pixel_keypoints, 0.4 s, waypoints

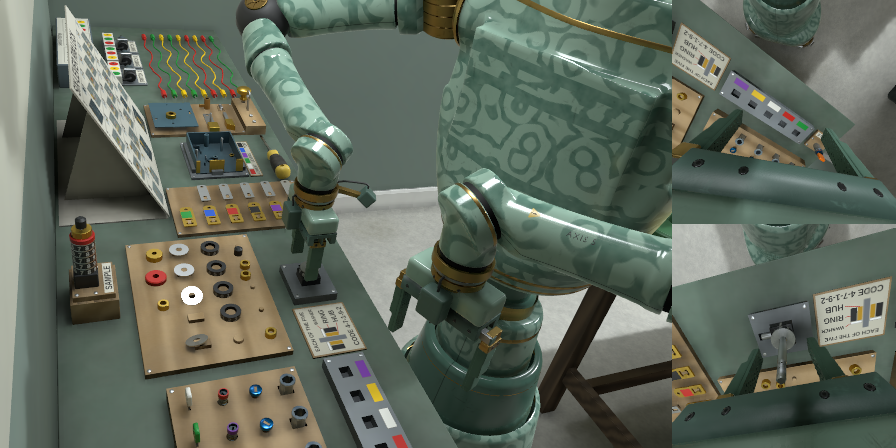R -53 60 1040, -16 81 57, 35 58 -73, 63. L 120 157 772, -15 81 56, 68 50 -53, 110. Base. Camera 688, 15 -81 -56

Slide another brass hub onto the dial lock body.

R439450480422528467442554496 L620576500 B500500500
